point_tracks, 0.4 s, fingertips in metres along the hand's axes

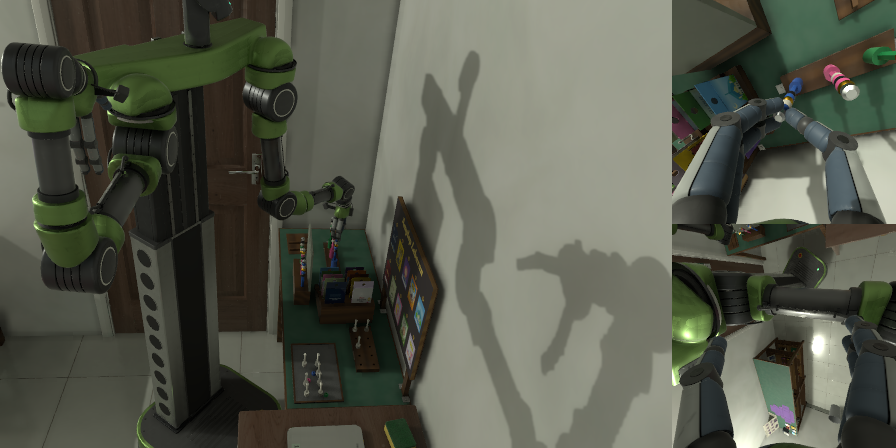R -435 -165 989, -7 50 86, 4 87 -50, 126, tips 0 -75 146, 12 74 147, -12 74 147. L 7 49 2193, -18 92 36, 36 -28 89, 1, tips 0 9 144, 12 -9 146, -12 -10 147. Base. Camera 2165, 9 -82 -56
0: (75.0, 85.9, 0.885)
1: (104.7, 103.0, 1.025)
2: (90.0, 165.5, 0.952)
3 thumb: (0.000, -0.075, 0.146)
4 index: (0.012, 0.074, 0.147)
5 middle: (-0.012, 0.074, 0.147)
10: (342.3, 207.8, 2.150)
11: (337.6, 234.4, 2.203)
12: (335.8, 236.0, 2.184)
13 thumb: (0.000, 0.009, 0.144)
14 index: (0.012, -0.009, 0.146)
15 middle: (-0.012, -0.010, 0.147)
base: (0.000, 0.000, 0.000)

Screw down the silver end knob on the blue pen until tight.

0: (74.8, 85.9, 0.885)
1: (104.6, 103.0, 1.025)
2: (89.9, 165.5, 0.952)
10: (334.7, 207.5, 2.147)
11: (333.2, 233.4, 2.209)
12: (337.9, 236.7, 2.177)
13 thumb: (0.000, 0.019, 0.145)
14 index: (0.012, -0.018, 0.147)
15 middle: (-0.012, -0.018, 0.146)
